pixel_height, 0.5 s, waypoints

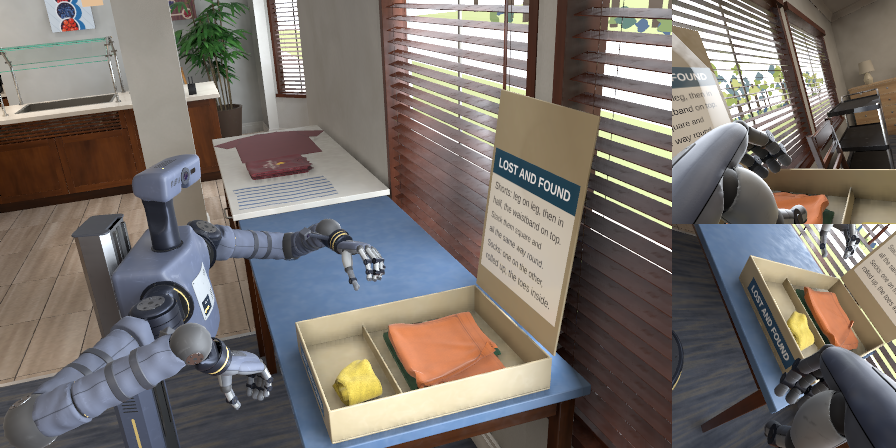R -253 760 974, 0 100 0, 61 0 79, 26, tips 15 26 124, 21 67 125, 4 68 125, -12 67 122, -28 70 109. L 10 709 1341, 16 68 -71, -64 62 45, 44, tips 15 -17 124, 21 -76 125, 4 -77 125, -13 -77 122, -27 -79 109. Base. Camera 938, -3 38 93, 100 9 0

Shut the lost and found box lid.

R243396178500500500501t500499500i500500500m500501500r500500500l500500500 L385243293451460524499t500501500i500500500m500500500r500500500l500500500 B500500500
